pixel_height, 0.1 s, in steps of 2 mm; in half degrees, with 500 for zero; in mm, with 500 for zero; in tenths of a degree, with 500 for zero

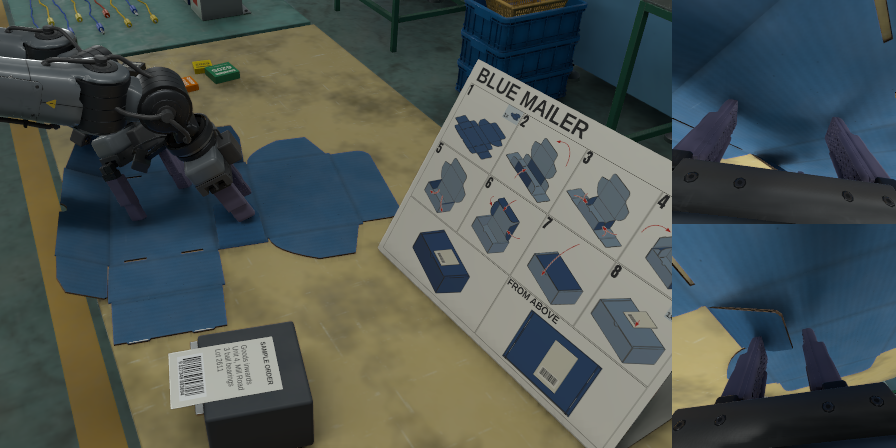R -141 596 847, 41 89 18, -19 -11 97, 39. L -276 619 892, 40 88 -25, 52 0 85, 94. Base. Camera 1489, 0 60 80, 100 0 0

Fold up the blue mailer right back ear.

R237200456493500504500 L156201429501501502501 B500500500
